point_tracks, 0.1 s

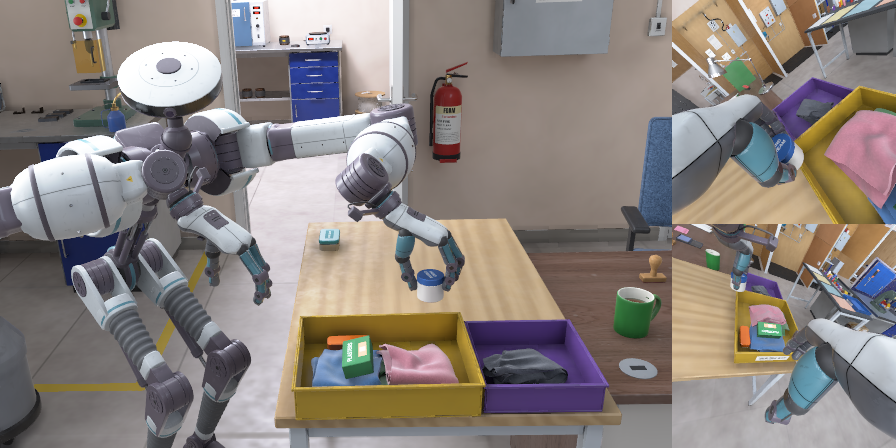R -190 118 1275, 9 89 45, 85 17 -50, 100, tips 21 -2 153, 30 118 155, 6 119 155. L 193 117 1348, 15 93 33, -96 6 27, 46, tips 21 -24 153, 30 -92 155, 5 -90 154. Base. Camera 757, -3 -93 -37
0: (226.9, 228.8, 1.222)
1: (213.4, 277.2, 1.305)
2: (261.5, 290.5, 1.245)
3: (0.021, -0.002, 0.153)
4: (0.030, 0.118, 0.155)
5: (0.006, 0.119, 0.155)
10: (422.5, 225.9, 1.309)
11: (413.0, 280.8, 1.358)
12: (445.1, 279.6, 1.339)
13: (0.021, -0.024, 0.153)
14: (0.030, -0.092, 0.155)
15: (0.005, -0.090, 0.154)
base: (0.000, 0.000, 0.000)

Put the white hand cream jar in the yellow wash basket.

0: (226.8, 228.5, 1.221)
1: (213.4, 276.8, 1.305)
2: (261.5, 290.1, 1.244)
3: (0.021, -0.003, 0.153)
10: (411.1, 232.8, 1.291)
11: (405.5, 288.1, 1.337)
12: (430.6, 287.1, 1.324)
13: (0.022, -0.038, 0.151)
14: (0.029, -0.082, 0.153)
15: (0.006, -0.087, 0.153)
